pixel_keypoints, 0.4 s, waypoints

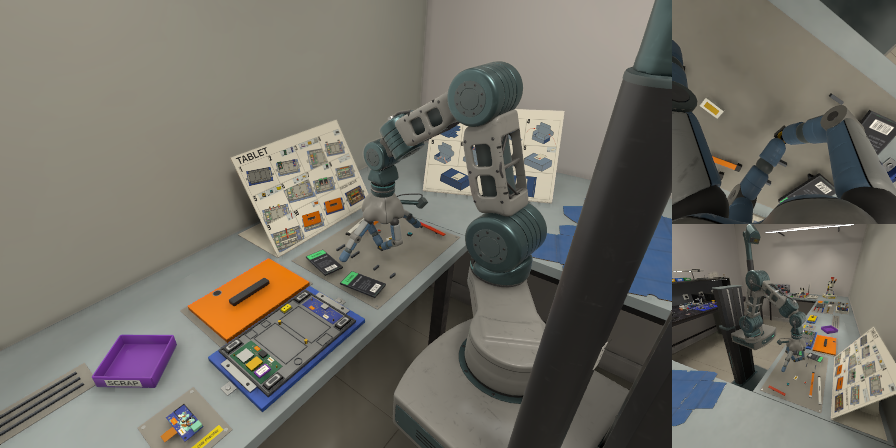R 123 57 1066, 5 85 52, -82 33 -46, 160, tips 0 -126 136, 11 0 146, 0 125 137, -11 0 146. Base. Camera 1473, -4 -86 -52

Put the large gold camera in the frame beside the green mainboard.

R516494443543534452489576440t500500500i491500494m500501500r509500494 B500500500
